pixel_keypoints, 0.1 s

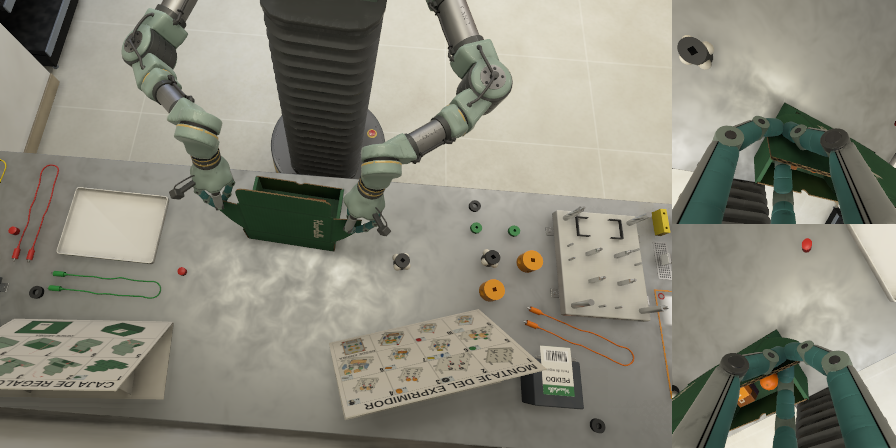R -283 -51 1003, -6 56 82, -33 -79 52, 1, tips 0 -5 145, 9 3 145, -8 7 145. L 44 7 1021, -20 55 81, -57 61 -56, 2, tips 0 6 145, 10 -3 145, -7 -6 146. Base. Camera 1149, 2 -30 -95

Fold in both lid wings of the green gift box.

R379411503388465504388458501t500509495i485494491m512487491 L528448510512498505515493502t499489494i490499496m515517488 B500500500
